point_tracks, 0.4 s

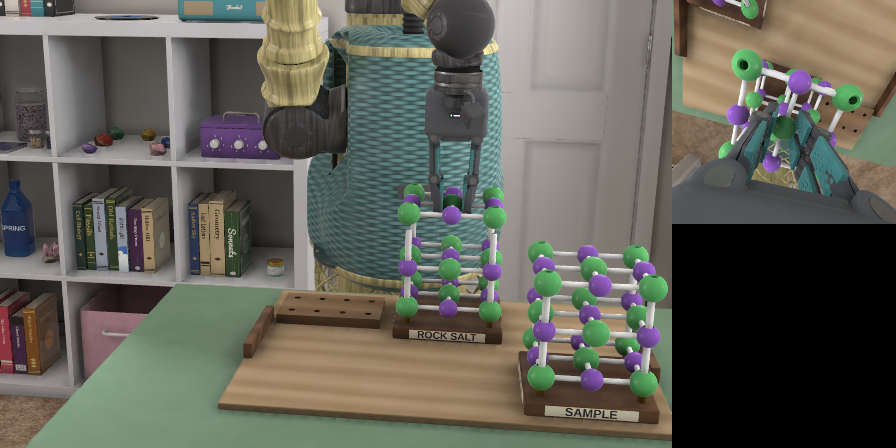R 158 -34 1259, -1 96 28, -99 -5 13, 25. Camera 490, 1 -96 -27
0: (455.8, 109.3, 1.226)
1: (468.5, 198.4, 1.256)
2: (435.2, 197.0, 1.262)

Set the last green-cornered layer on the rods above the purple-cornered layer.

0: (455.0, 113.1, 1.227)
1: (459.1, 201.7, 1.259)
2: (443.2, 201.0, 1.261)
